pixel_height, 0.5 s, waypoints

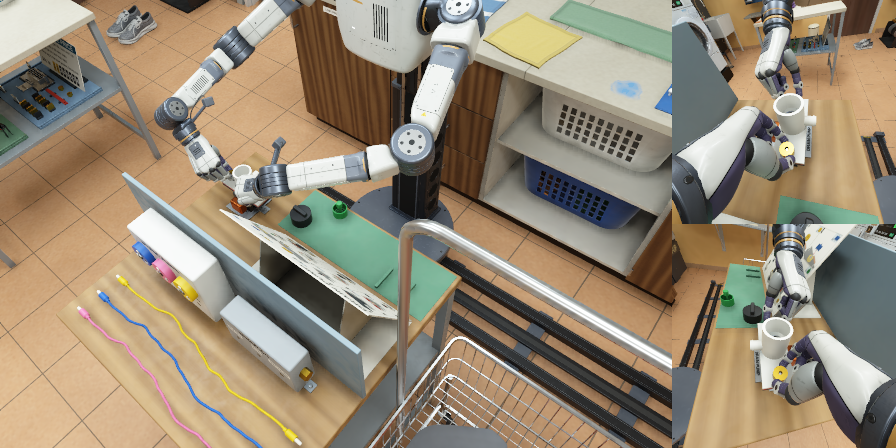R -389 1065 1014, 39 91 14, 34 -1 -94, 10, tips 15 29 124, 16 63 125, 6 44 71, -10 40 63, -21 39 57. L -296 1064 936, 10 91 41, 97 0 -23, 9, tips 14 -30 124, 15 -64 125, 7 -45 63, -10 -43 56, -22 -42 50. Base. Camera 1146, -7 79 61, 100 8 0

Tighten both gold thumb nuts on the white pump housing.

R229172081500580500490t501513497i501488497m500500495r500500495l501501497 L260191081500500500491t502488497i502513496m500500500r500500500l500500500
